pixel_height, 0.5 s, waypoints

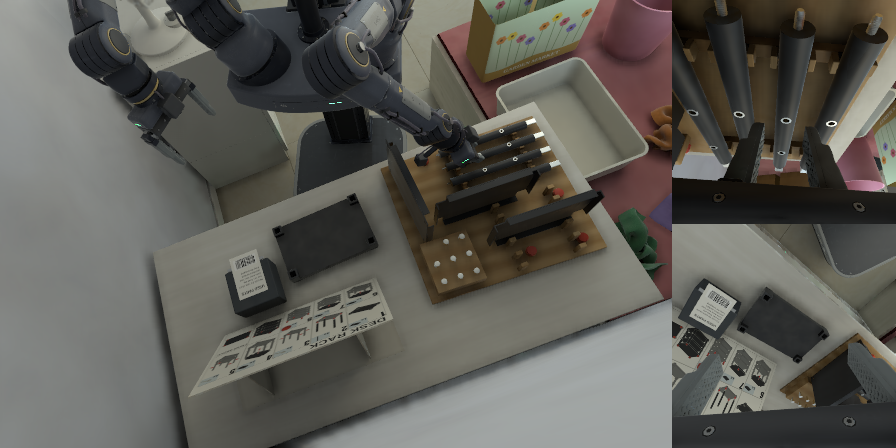R -407 692 470, 24 97 -11, 44 0 90, 110. L 192 1020 558, 54 83 15, -28 0 96, 34. Base. Camera 1092, -16 93 35, 99 17 0

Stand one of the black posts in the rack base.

R193133399 L481155031501500498500 B500500500
